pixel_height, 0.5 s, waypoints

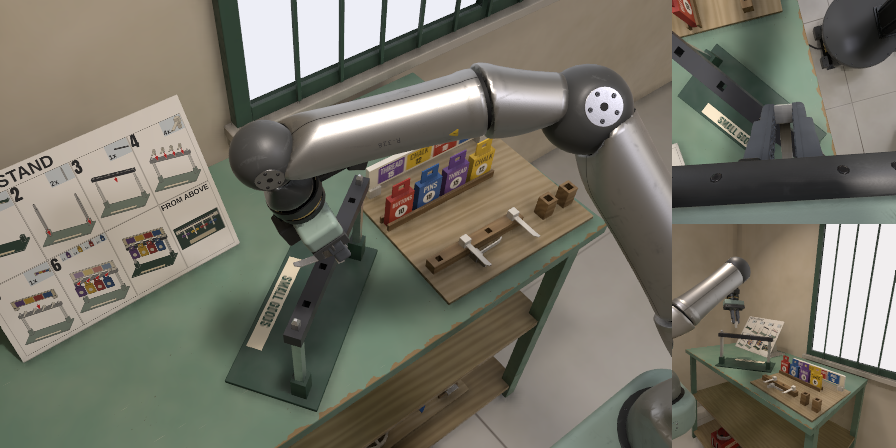R 2 702 555, 36 92 16, 42 -1 -91, 15. Camera 980, 0 76 65, 100 0 0

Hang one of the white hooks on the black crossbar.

R307266278501561500486
